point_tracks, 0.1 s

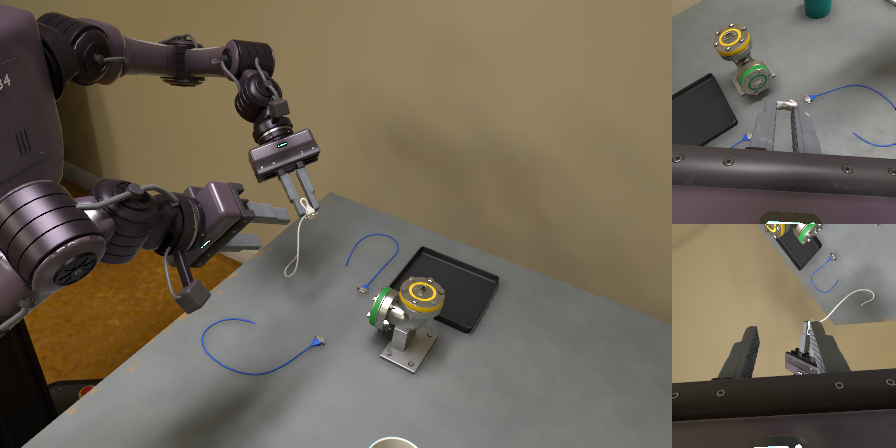R -91 7 718, 61 4 79, -68 55 49, 50. L -48 -29 929, 41 90 -17, -90 37 -22, 14. Camera 722, 7 -81 -58
0: (187.6, 224.2, 0.623)
1: (281.0, 213.0, 0.701)
2: (247.6, 242.7, 0.735)
10: (277.4, 142.4, 0.949)
11: (296.5, 209.2, 0.925)
12: (315.3, 201.7, 0.933)

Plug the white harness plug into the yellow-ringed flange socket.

0: (187.1, 224.5, 0.623)
1: (280.5, 213.0, 0.701)
2: (247.2, 242.8, 0.735)
10: (285.0, 149.9, 0.937)
11: (309.7, 214.8, 0.909)
12: (320.7, 210.7, 0.916)
